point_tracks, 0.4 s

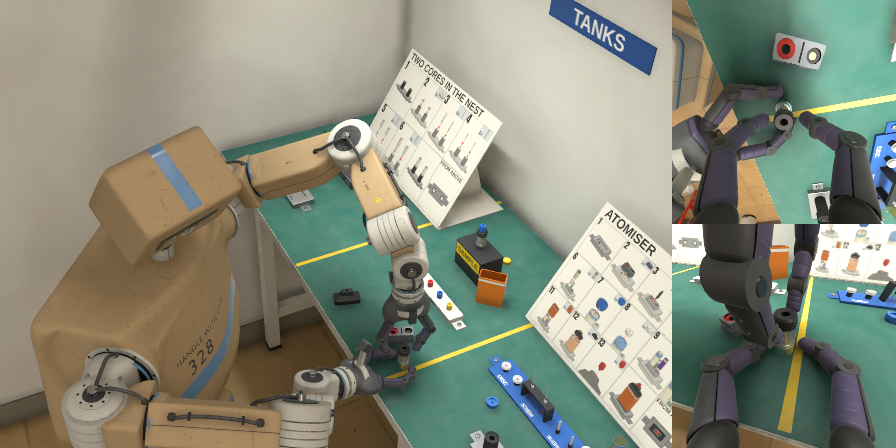R 131 278 1603, 75 -12 65, 61 49 -62, 34, tips 0 -26 146, 0 25 146. L 134 245 1581, 1 78 62, 96 -19 22, 35, tips 0 26 146, 0 -25 147. Base. Camera 1227, -1 -78 -62
0: (356.3, 376.8, 1.525)
1: (391.7, 354.1, 1.619)
2: (409.4, 370.1, 1.586)
3: (0.000, -0.026, 0.146)
4: (0.000, 0.025, 0.146)
10: (405.6, 303.3, 1.506)
11: (416.0, 344.0, 1.587)
12: (390.1, 350.1, 1.575)
13: (0.000, 0.026, 0.146)
14: (0.000, -0.025, 0.147)
base: (0.000, 0.000, 0.000)

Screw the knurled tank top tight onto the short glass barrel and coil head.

0: (356.3, 376.7, 1.525)
1: (391.6, 354.0, 1.620)
2: (409.4, 370.1, 1.586)
3: (0.000, -0.025, 0.146)
10: (405.9, 303.6, 1.505)
11: (406.2, 337.3, 1.601)
12: (399.8, 357.1, 1.560)
14: (0.000, -0.026, 0.147)
